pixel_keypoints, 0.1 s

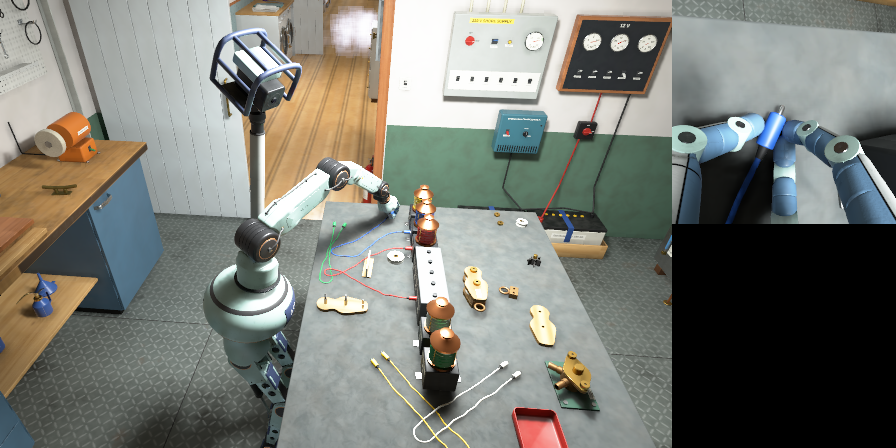R 276 -50 2162, 37 43 82, 79 32 -52, 11, tips 0 -27 147, 8 3 149, -5 3 147. Base. Camera 1196, 1 -82 -57

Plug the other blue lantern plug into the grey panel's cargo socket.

R549469503554486501558488504t500505500i496499498m501499500 B500500500
